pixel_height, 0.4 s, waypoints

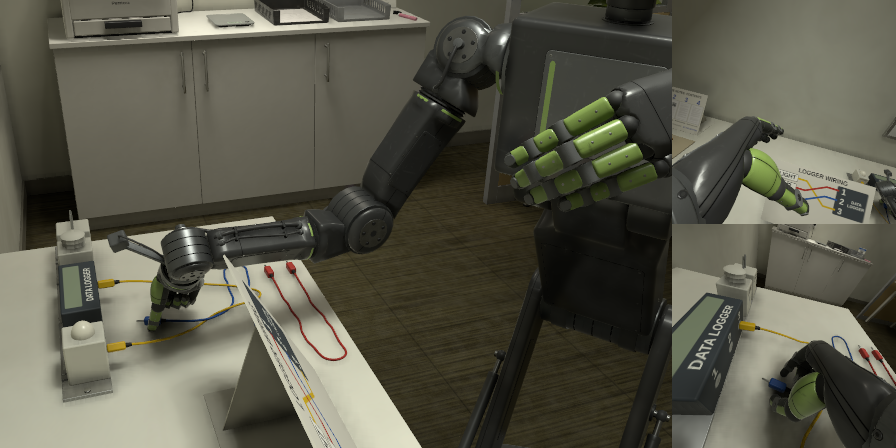R -291 704 1047, -34 94 -1, -2 1 100, 18, tips 16 24 124, 15 69 126, 7 43 74, -10 41 66, -21 39 60. L 188 226 589, -66 64 39, 62 17 77, 96, tips 15 12 123, 21 -106 124, 4 -106 125, -13 -107 122, -28 -104 102. Base. Camera 719, 1 45 89, 100 -2 0

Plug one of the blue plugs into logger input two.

R156318010499500499491t499505500i500492499m500500499r500500499l500500500 L549155492 B500500500
